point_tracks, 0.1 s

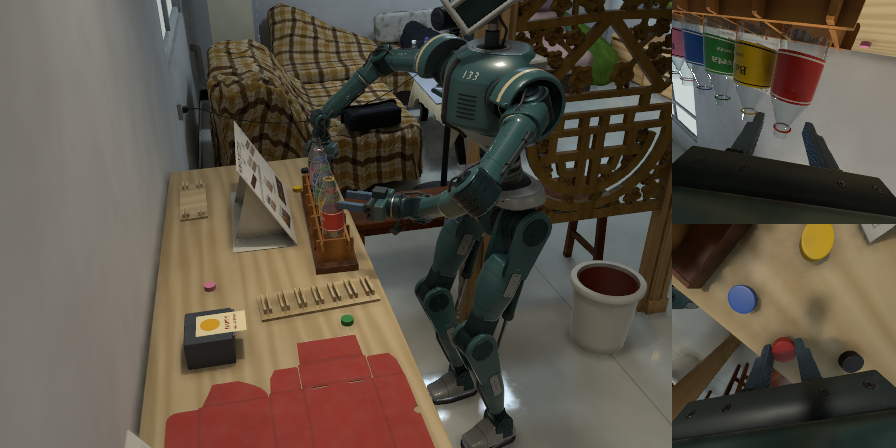R -48 -181 2303, 4 88 48, -94 -13 32, 30. L 29 -66 1715, -93 -14 34, -36 47 -81, 54. Base. Camera 971, -4 -88 -48
0: (320.3, 142.4, 2.245)
1: (328.4, 174.0, 2.295)
2: (315.5, 172.5, 2.310)
10: (388.4, 204.4, 1.675)
11: (341.1, 204.8, 1.685)
12: (350.5, 192.9, 1.745)
base: (0.000, 0.000, 0.000)

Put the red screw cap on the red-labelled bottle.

0: (318.3, 133.0, 2.220)
1: (325.8, 165.1, 2.271)
2: (314.4, 163.9, 2.285)
10: (379.9, 202.8, 1.679)
11: (332.8, 203.2, 1.689)
12: (342.5, 191.4, 1.749)
